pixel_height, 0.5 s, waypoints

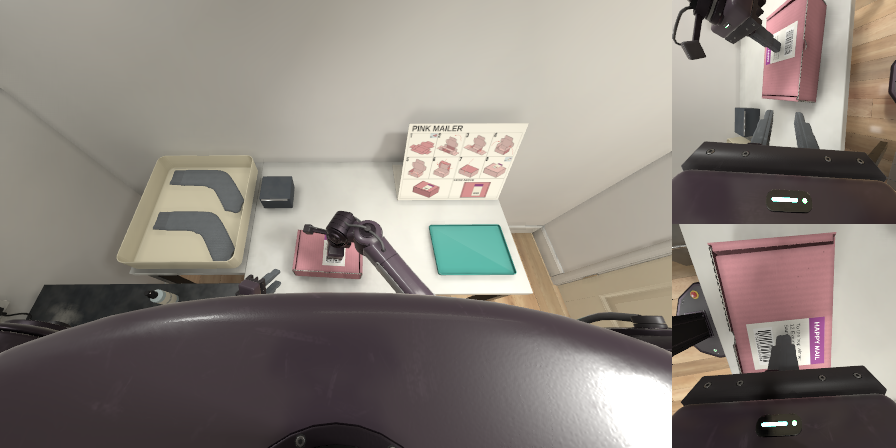R -12 766 292, -14 99 8, 6 -7 100, 0. L -176 701 175, 37 61 70, -4 76 -65, 30. Base. Head 0 63. Camera 857, 0 89 45, 100 0 0

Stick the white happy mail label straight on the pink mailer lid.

R330259084500501500500 L275278157500500500500 B500500500 E501500
